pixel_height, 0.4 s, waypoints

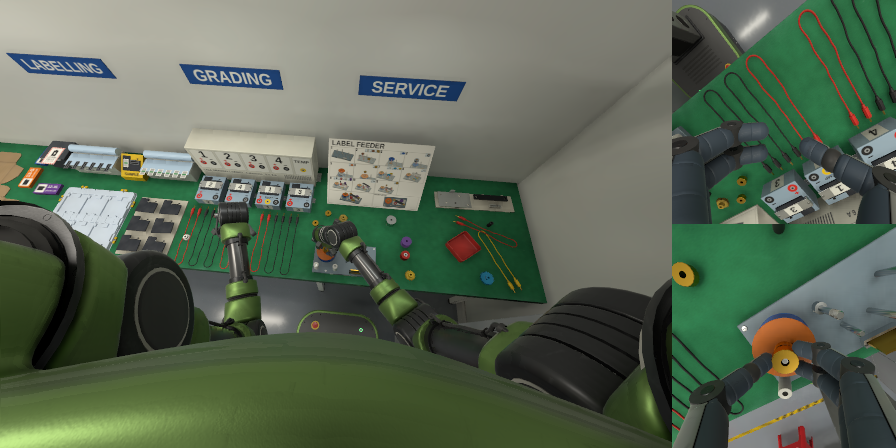R -40 927 324, 1 100 -2, 86 -2 -51, 18, tips 0 -19 145, 12 17 146, -12 17 146. L -338 842 367, 0 100 0, -70 0 72, 28, tips 0 23 129, 12 -22 131, -12 -22 130. Base. Camera 1010, 0 91 42, 100 0 0

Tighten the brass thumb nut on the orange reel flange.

R325247085503533501485t500512496i500491497m500493498 L244229168500500500501t500500500i500500500m500501500 B500500500
